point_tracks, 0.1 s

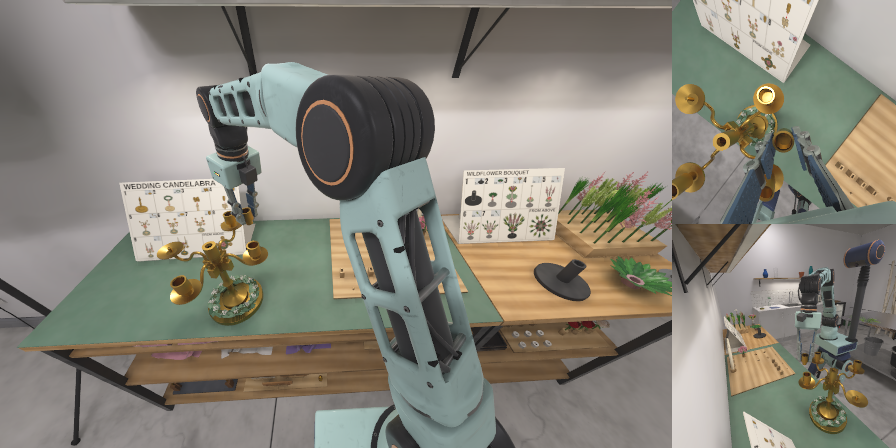R -247 -30 618, -13 67 73, 57 -55 61, 30. Base. Camera 676, 0 -77 -64
0: (237.5, 176.1, 0.531)
1: (237.8, 216.8, 0.603)
2: (252.6, 207.4, 0.634)
base: (0.000, 0.000, 0.000)

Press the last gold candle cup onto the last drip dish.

0: (213.1, 175.6, 0.516)
1: (218.4, 216.1, 0.592)
2: (230.6, 208.9, 0.615)
